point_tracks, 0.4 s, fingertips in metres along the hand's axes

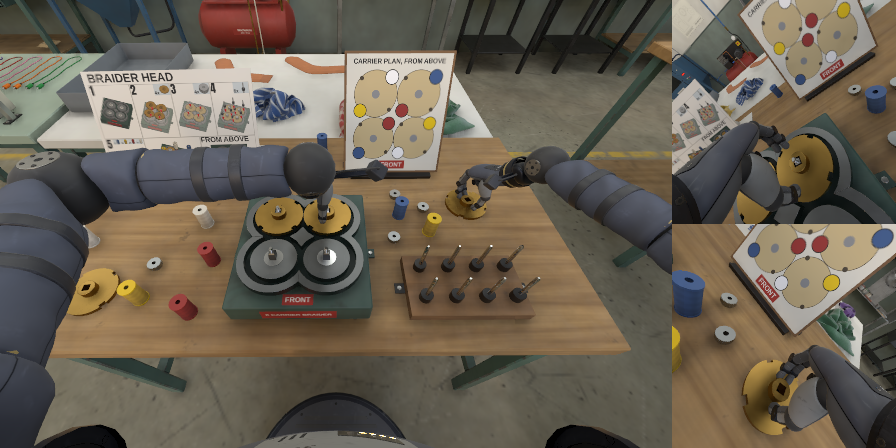R 360 -67 753, 0 62 79, -37 -73 57, 33, tips 15 20 124, 24 69 125, 6 68 125, -10 40 67, -22 39 60. L -31 -39 603, 0 61 79, 9 79 -61, 55, tips 14 -13 124, 24 -81 125, 6 -85 125, -10 -41 60, -22 -40 55. Base. Head 0 52. Camera 571, 0 -62 -78
0: (486.3, 163.6, 0.658)
1: (473.7, 205.1, 0.738)
2: (461.0, 191.7, 0.768)
3 thumb: (0.015, 0.020, 0.124)
4 index: (0.024, 0.069, 0.125)
5 middle: (0.006, 0.068, 0.125)
6 ring: (-0.010, 0.040, 0.067)
7 little: (-0.022, 0.039, 0.060)
10: (318.2, 161.5, 0.508)
11: (321.9, 218.3, 0.580)
12: (319.9, 192.4, 0.626)
13 thumb: (0.014, -0.013, 0.124)
14 index: (0.024, -0.081, 0.125)
15 middle: (0.006, -0.085, 0.125)
16 ring: (-0.010, -0.041, 0.060)
17 little: (-0.022, -0.040, 0.055)
base: (0.000, 0.000, 0.000)
head: (0.000, 0.902)

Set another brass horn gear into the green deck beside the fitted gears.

0: (485.8, 165.1, 0.661)
1: (472.7, 205.5, 0.742)
2: (461.4, 193.6, 0.769)
3 thumb: (0.015, 0.026, 0.124)
4 index: (0.024, 0.069, 0.126)
5 middle: (0.006, 0.068, 0.126)
7 little: (-0.021, 0.039, 0.060)
10: (276.5, 160.6, 0.482)
11: (290.0, 219.4, 0.555)
12: (281.6, 194.1, 0.598)
13 thumb: (0.015, -0.012, 0.124)
14 index: (0.024, -0.081, 0.126)
15 middle: (0.006, -0.082, 0.125)
16 ring: (-0.010, -0.041, 0.065)
17 little: (-0.021, -0.040, 0.057)
